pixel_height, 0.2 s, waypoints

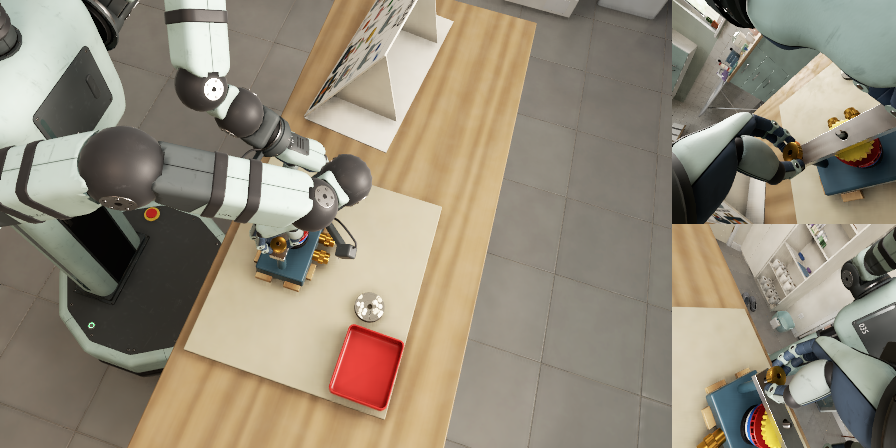R -51 799 344, -1 100 0, -100 -1 -8, 20, tips 12 23 104, 21 55 106, 5 55 105, -9 36 47. L -9 805 464, 0 100 -1, -100 0 -3, 20, tips 13 -22 104, 20 -54 105, 5 -54 105, -9 -36 47. Base. Camera 936, 5 90 43, 100 -5 0

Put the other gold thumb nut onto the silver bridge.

R277242141500502499485t502517495i498491498m500493497r500500500 L305181132500501500485t502483495i498510497m499507497r500500500 B500500500
